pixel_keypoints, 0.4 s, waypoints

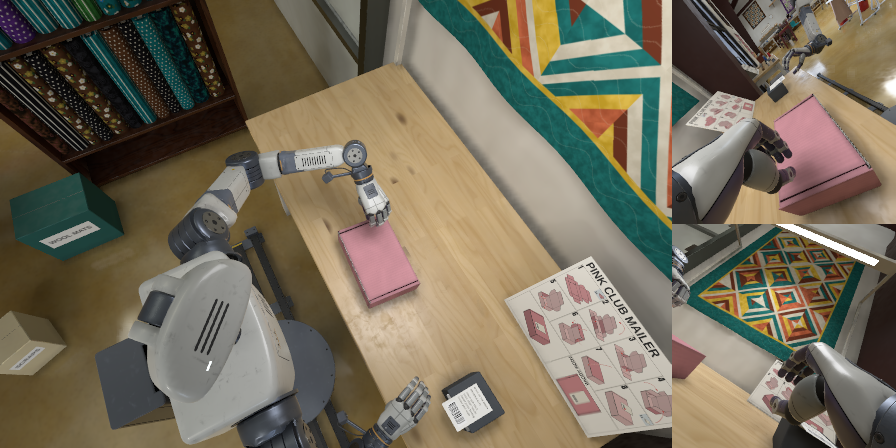R 209 435 1014, 64 -46 62, 25 -63 -73, 30, tips 15 24 124, 21 69 125, 4 70 126, -12 70 122, -28 72 109. L 108 -13 1179, 11 56 82, -43 -71 55, 12, tips 15 -33 125, 21 -60 125, 4 -60 125, -12 -61 121, -28 -63 109. Base. Camera 2021, -2 -40 -92

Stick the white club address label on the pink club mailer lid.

R564829483590792480601786472t500500500i500500500m500500500l500500500 L532457500532489498535496502t500500500i500499500m500500500r500499500l501500500 B500500500
